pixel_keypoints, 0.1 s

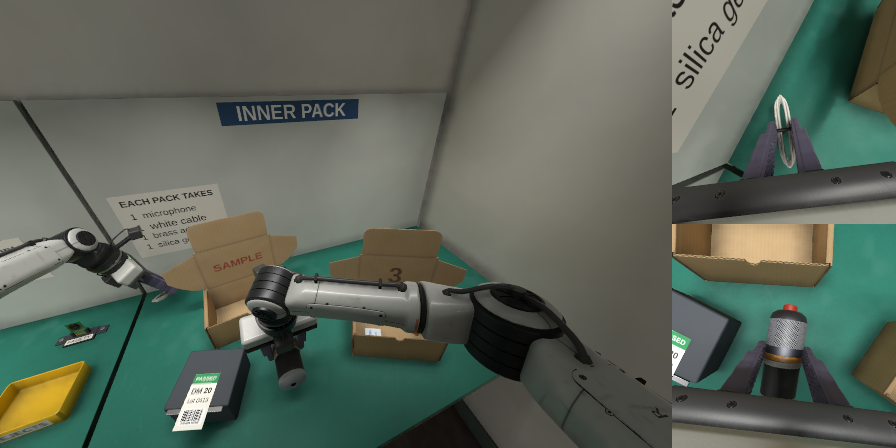R -114 281 509, -9 70 71, 92 -21 32, 57. L -504 193 684, 25 57 78, 83 29 -48, 22. Base. Camera 589, 0 -85 -53

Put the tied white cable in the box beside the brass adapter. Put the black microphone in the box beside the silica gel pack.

R453675431441714439472691444 L284577441327608442324599441 B500500500
